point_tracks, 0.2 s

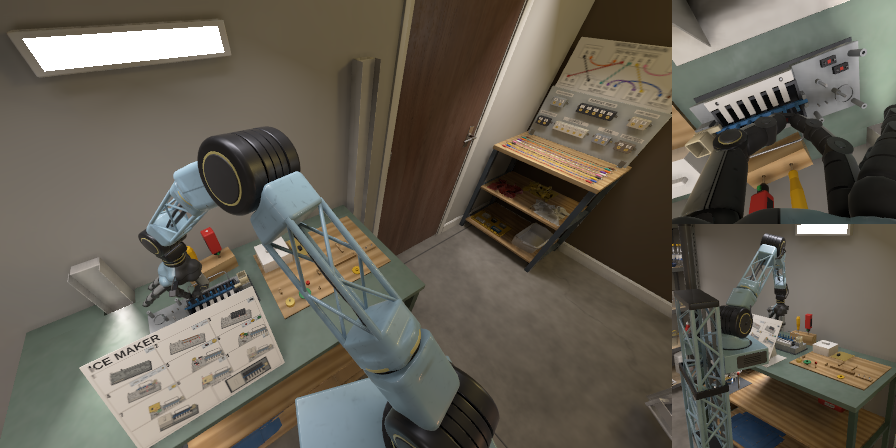R -492 236 879, -10 73 67, -98 6 -21, 4, tips 0 -9 175, 30 125 156, 0 18 181, -30 127 155. Base. Camera 928, 0 -73 -69
0: (180.5, 270.5, 0.798)
1: (195.2, 291.5, 0.882)
2: (187.5, 292.3, 0.877)
3: (0.000, -0.009, 0.175)
4: (0.030, 0.125, 0.156)
5: (0.000, 0.018, 0.181)
6: (-0.030, 0.127, 0.155)
base: (0.000, 0.000, 0.000)

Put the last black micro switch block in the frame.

0: (166.4, 272.7, 0.800)
1: (181.4, 293.6, 0.883)
2: (174.8, 295.3, 0.876)
3: (0.000, -0.002, 0.172)
5: (0.000, 0.008, 0.177)
6: (-0.030, 0.128, 0.154)
